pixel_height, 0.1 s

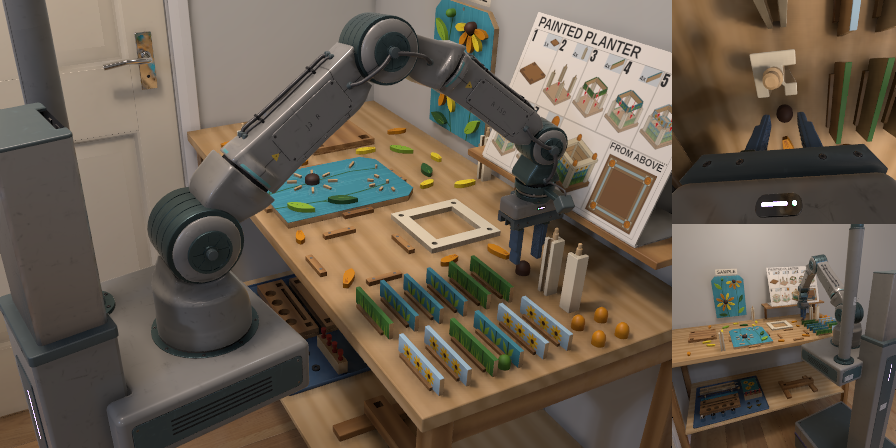R 346 698 1165, 1 100 0, -91 1 -42, 38. Base. Camera 739, 0 48 88, 100 1 0

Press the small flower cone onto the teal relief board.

R524255037 B500500500
